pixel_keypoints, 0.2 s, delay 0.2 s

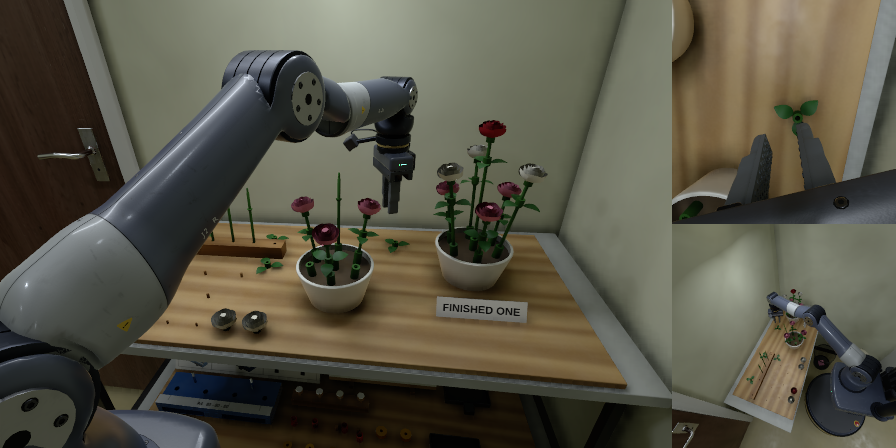R 117 -42 797, 2 90 44, -21 -43 88, 25. Base. Camera 477, -4 -88 -48

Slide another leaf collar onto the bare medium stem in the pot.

R563428549564508553556495549 B500500500
